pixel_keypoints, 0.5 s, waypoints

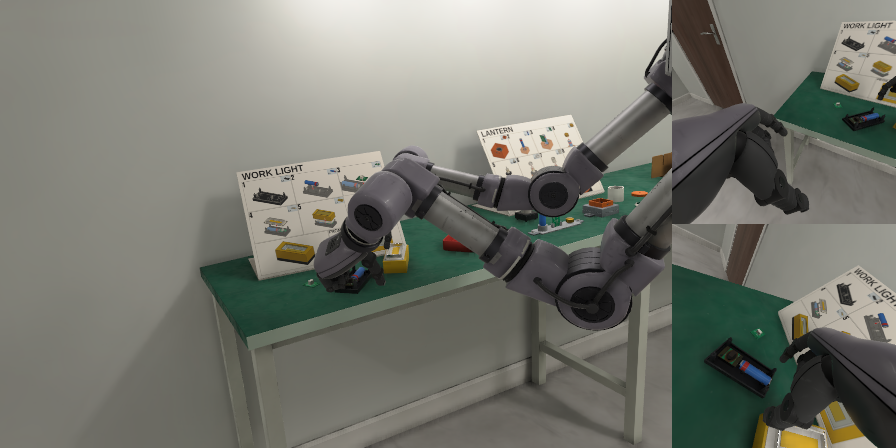R 86 47 1327, 8 96 27, -92 -3 38, 44, tips 15 7 124, 24 90 126, 5 44 75, -11 40 66, -27 38 59. L 29 98 951, 31 68 67, 92 -5 -38, 58, tips 15 3 124, 25 -95 126, 5 -44 74, -11 -40 66, -27 -38 59. Base. Camera 493, -10 -96 -27

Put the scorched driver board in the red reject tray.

R508476452519551452503545457t500509500i499486500m500500500r500500500l500500500 L494514499537581498493581501t500500500i500500500m500500500r500500500l500500500 B500500500
